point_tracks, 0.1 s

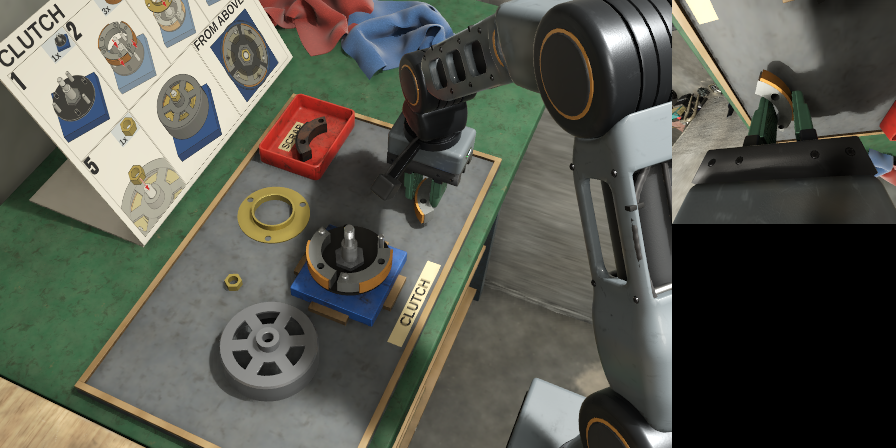R 118 -48 1031, 2 62 78, -90 -33 29, 22. Base. Camera 822, -2 -63 -78
0: (432.5, 120.1, 0.937)
1: (440.5, 191.7, 1.024)
2: (410.3, 181.3, 1.037)
base: (0.000, 0.000, 0.000)

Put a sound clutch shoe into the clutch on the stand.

0: (435.3, 95.0, 0.904)
1: (435.1, 168.4, 0.995)
2: (420.1, 163.4, 1.001)
